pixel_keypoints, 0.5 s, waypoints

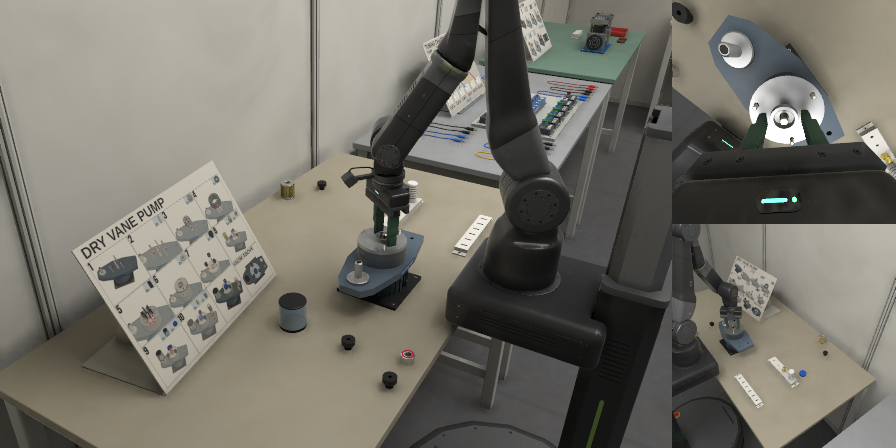R 107 23 1340, -1 88 48, -41 -44 80, 48. Base. Camera 799, 1 -88 -48

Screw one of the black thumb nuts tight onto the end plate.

R544433453551523456532501455 B500500500
